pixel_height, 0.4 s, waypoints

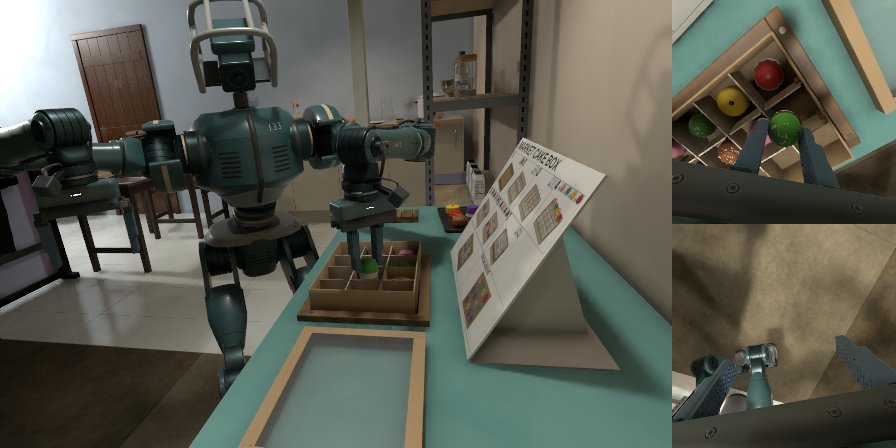R -432 211 642, 0 100 0, -93 0 -36, 110. L 31 284 681, 0 100 0, -88 0 -47, 34. Base. Camera 373, -3 29 96, 100 9 0

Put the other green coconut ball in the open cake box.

R096251163 L361265086499500500499 B500500500
